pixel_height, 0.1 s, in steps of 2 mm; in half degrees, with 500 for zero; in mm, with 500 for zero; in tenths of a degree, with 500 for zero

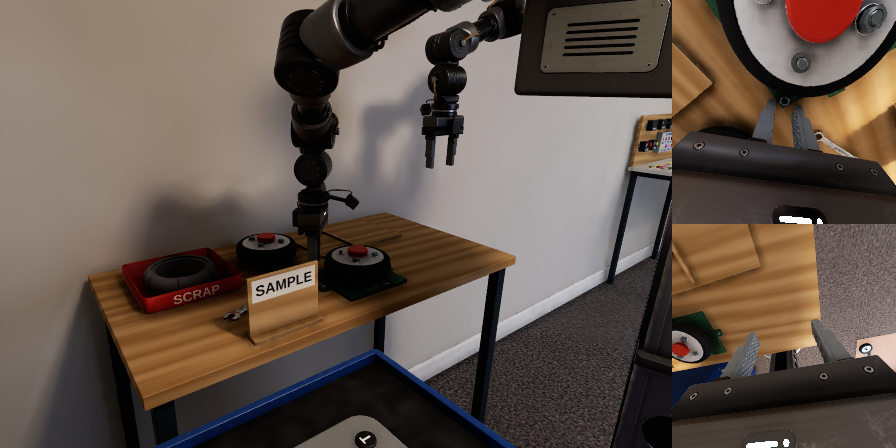R 280 188 1141, 0 100 0, 80 0 60, 70. L -46 371 906, 0 100 0, -14 0 -99, 23. Base. Camera 1255, 0 30 95, 100 -1 0

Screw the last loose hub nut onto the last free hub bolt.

R439161533 L313258440 B500500500
